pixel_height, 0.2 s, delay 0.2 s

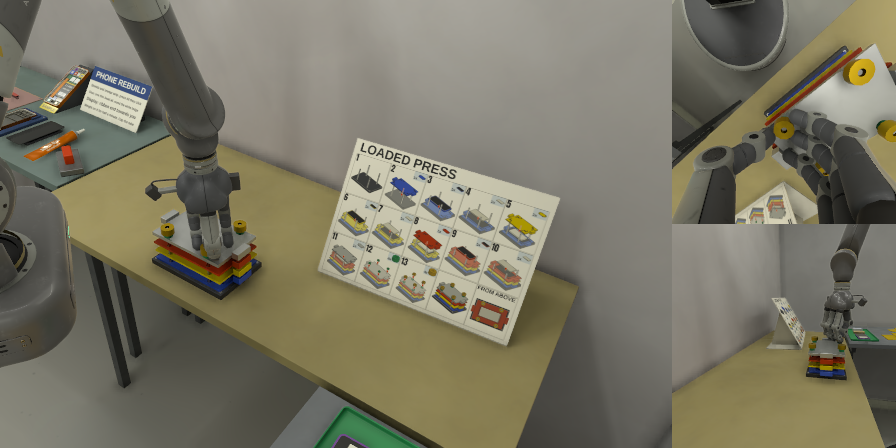R -197 678 854, 5 100 1, -25 0 97, 19, tips 0 -24 176, 30 15 178, 0 19 178, -30 9 178. Base. Camera 794, 4 58 81, 100 -7 0

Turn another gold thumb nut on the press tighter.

R211244117500556500481t500518494i500490497m500491497r500493496 B500500500
